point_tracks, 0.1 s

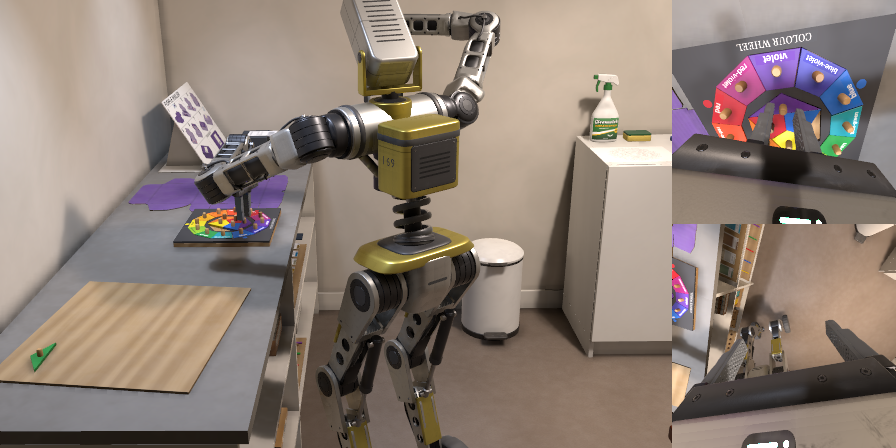R 141 -379 2264, 3 94 35, 83 -22 51, 110. L -269 -28 2231, 3 94 35, -40 33 -85, 28. Base. Camera 794, -3 -94 -35
0: (382.3, 54.2, 2.223)
1: (364.9, 98.1, 2.231)
2: (399.9, 92.4, 2.298)
10: (240.0, 173.9, 2.189)
11: (238.8, 215.9, 2.210)
12: (247.0, 210.7, 2.251)
base: (0.000, 0.000, 0.000)

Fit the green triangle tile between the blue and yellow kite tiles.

10: (238.1, 169.4, 2.175)
11: (237.5, 211.9, 2.196)
12: (244.6, 206.6, 2.238)
